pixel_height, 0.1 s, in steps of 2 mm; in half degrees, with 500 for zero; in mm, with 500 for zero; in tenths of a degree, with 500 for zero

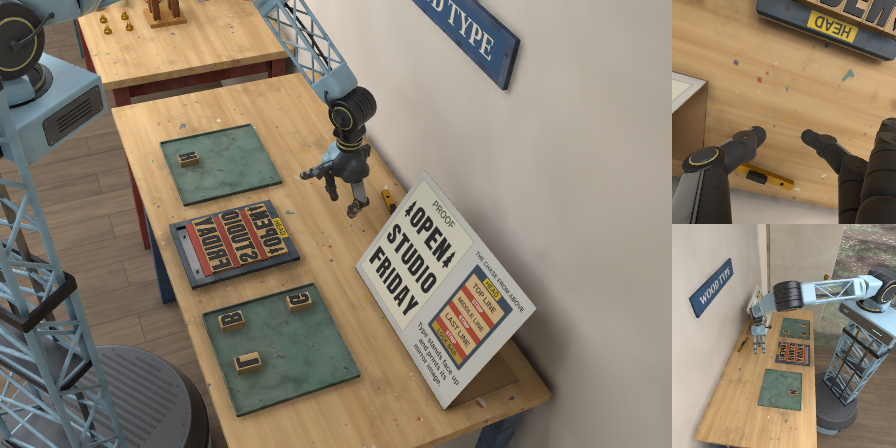R 83 1199 1282, -1 100 0, -61 -1 80, 47, tips 0 -36 176, 30 123 159, 0 34 178, -30 125 157. Base. Camera 2139, 4 71 71, 100 -5 0

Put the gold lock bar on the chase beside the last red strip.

R350199470501479499501t500500500i500502498m500500500r500500499 B500500500
